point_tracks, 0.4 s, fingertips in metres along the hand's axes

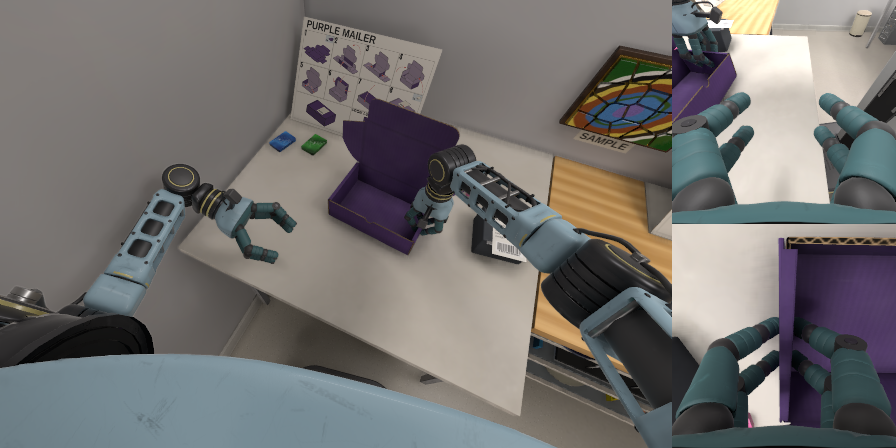R 225 2 757, 0 52 85, -86 -43 27, 2, tips 19 -8 130, 19 11 130, -19 10 131, -19 -9 130. L -119 34 616, 86 50 14, -38 79 -48, 62, tips 19 40 131, 19 -38 131, -19 -39 132, -19 39 132. Base. Head 13 59. Camera 1515, 0 -52 -86
0: (435.4, 195.5, 0.654)
1: (426.1, 225.5, 0.754)
2: (417.9, 221.8, 0.760)
3 thumb: (0.019, -0.008, 0.130)
4 index: (0.019, 0.011, 0.130)
5 middle: (-0.019, 0.010, 0.131)
6 ring: (-0.019, -0.009, 0.130)
10: (226.8, 210.4, 0.600)
11: (269.1, 255.5, 0.597)
12: (287.5, 223.7, 0.636)
13 thumb: (0.019, 0.040, 0.131)
14 index: (0.019, -0.038, 0.131)
15 middle: (-0.019, -0.039, 0.132)
16 ring: (-0.019, 0.039, 0.132)
base: (0.000, 0.000, 0.000)
head: (0.235, 1.027)

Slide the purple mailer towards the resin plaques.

0: (437.4, 191.3, 0.661)
1: (429.5, 222.1, 0.760)
2: (418.8, 217.0, 0.768)
3 thumb: (0.019, -0.012, 0.130)
4 index: (0.019, 0.016, 0.131)
5 middle: (-0.019, 0.015, 0.131)
6 ring: (-0.019, -0.014, 0.130)
10: (226.9, 210.5, 0.600)
11: (269.1, 255.7, 0.597)
12: (287.6, 223.7, 0.636)
13 thumb: (0.019, 0.039, 0.131)
14 index: (0.019, -0.039, 0.131)
16 ring: (-0.019, 0.040, 0.132)
